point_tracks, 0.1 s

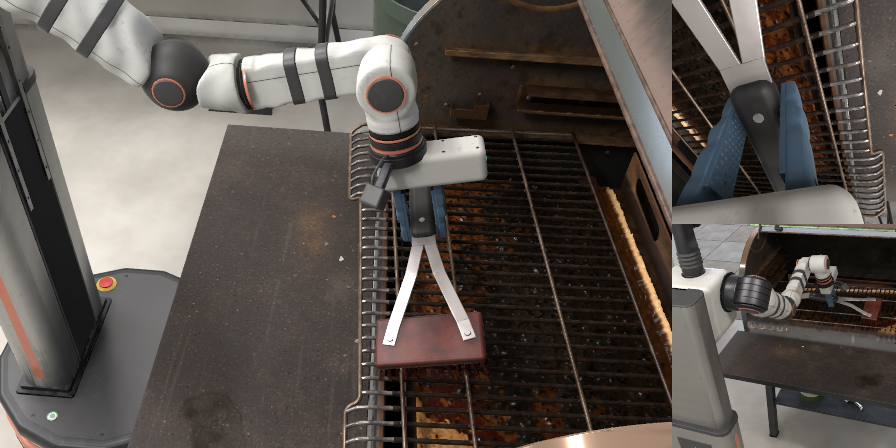R 98 6 910, 19 80 57, -98 10 19, 32. Camera 805, 4 -73 -69
0: (397.3, 148.3, 0.841)
1: (430.8, 225.5, 0.905)
2: (390.5, 229.7, 0.915)

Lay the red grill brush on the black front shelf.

0: (397.6, 145.8, 0.841)
1: (419.0, 225.1, 0.906)
2: (403.6, 226.8, 0.910)
